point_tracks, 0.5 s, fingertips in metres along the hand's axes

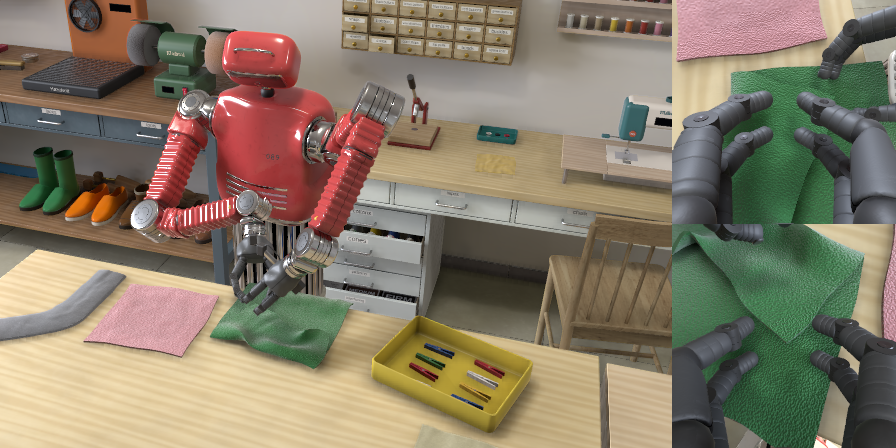R -198 177 1814, 6 95 -31, -100 3 -9, 49, tips 18 -33 146, 18 32 147, -18 33 146, -18 -34 147. L -183 175 1702, -60 53 60, 40 -45 80, 20, tips 18 18 147, 18 -18 147, -18 -18 146, -18 18 146. Camera 1074, 2 -87 -49
0: (254.1, 248.0, 1.851)
1: (269.2, 293.9, 1.817)
2: (241.1, 295.0, 1.811)
3 thumb: (0.018, -0.033, 0.146)
4 index: (0.018, 0.032, 0.147)
5 middle: (-0.018, 0.033, 0.146)
6 ring: (-0.018, -0.034, 0.147)
10: (285.0, 273.2, 1.630)
11: (260.3, 294.0, 1.718)
12: (251.9, 303.1, 1.686)
13 thumb: (0.018, 0.018, 0.147)
14 index: (0.018, -0.018, 0.147)
15 middle: (-0.018, -0.018, 0.146)
16 ring: (-0.018, 0.018, 0.146)

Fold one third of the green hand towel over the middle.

0: (254.2, 248.4, 1.852)
1: (269.2, 294.4, 1.817)
2: (241.1, 295.4, 1.811)
4 index: (0.018, 0.033, 0.147)
5 middle: (-0.018, 0.033, 0.147)
6 ring: (-0.018, -0.032, 0.146)
10: (262.0, 279.9, 1.634)
11: (248.5, 295.7, 1.738)
12: (235.1, 302.6, 1.713)
13 thumb: (0.019, 0.018, 0.147)
